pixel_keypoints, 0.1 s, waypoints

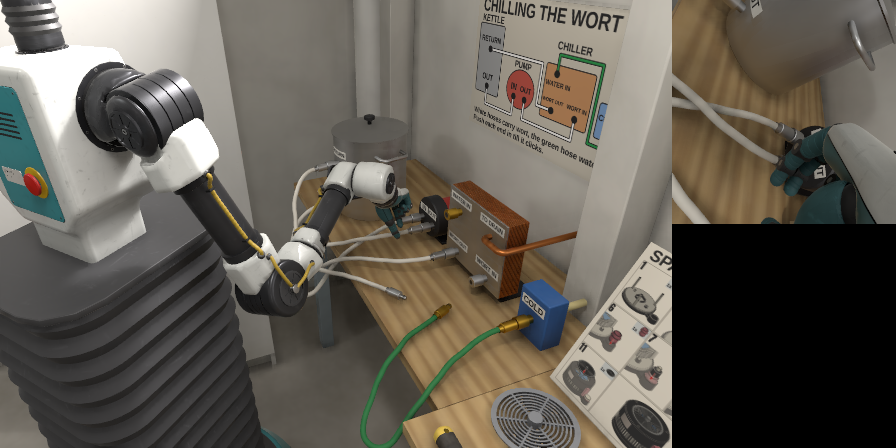R 146 11 1157, 38 78 50, 8 -56 82, 27, tips 15 26 124, 23 68 126, 6 68 125, -10 40 66, -21 39 60. Base. Camera 726, -5 -86 -51

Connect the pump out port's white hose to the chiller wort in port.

R540458486555531480558511485t500499500i501501500m500501500r500500499l500500500 B500499500
